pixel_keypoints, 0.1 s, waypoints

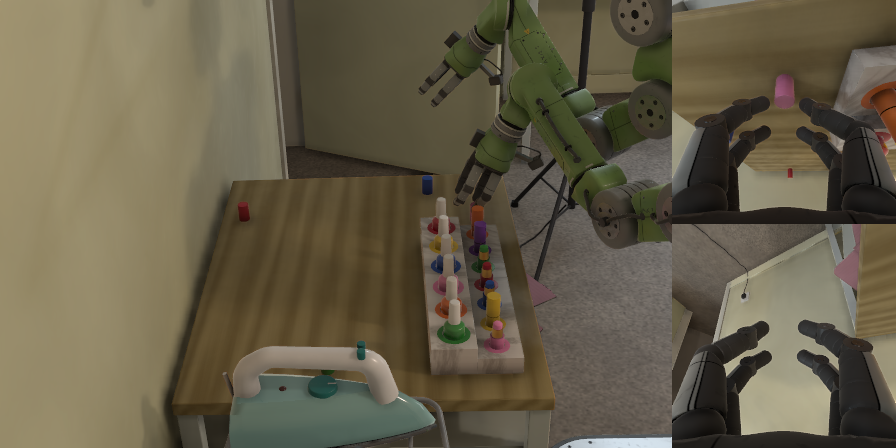R 210 -283 2005, -51 54 67, -47 48 -74, 29, tips 18 -22 147, 18 23 147, -18 22 146, -18 -22 146. L 252 -51 1795, -37 76 54, -17 52 -84, 30, tips 18 23 147, 18 -23 147, -18 -22 147, -18 22 147. Base. Camera 946, -5 -85 -52

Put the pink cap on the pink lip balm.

R630245500601293501591308499t500500500i500501500m500499500r500501500 L658387502630473500631452503t500501500i500500500m500500500r500500500 B500500500
